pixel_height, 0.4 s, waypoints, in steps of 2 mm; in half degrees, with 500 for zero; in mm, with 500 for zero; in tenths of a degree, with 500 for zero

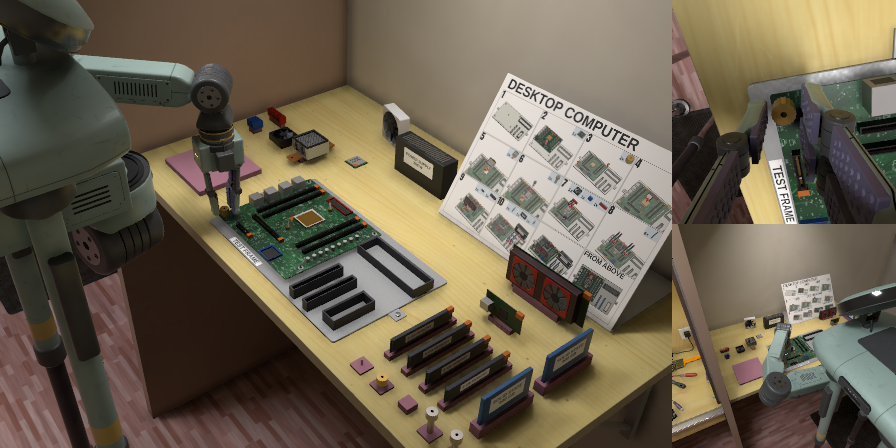R -216 868 1235, 0 100 -1, 90 0 43, 24. Base. Camera 1761, 0 60 80, 100 0 0

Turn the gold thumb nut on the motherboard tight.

R223202446500425500486 B499500500
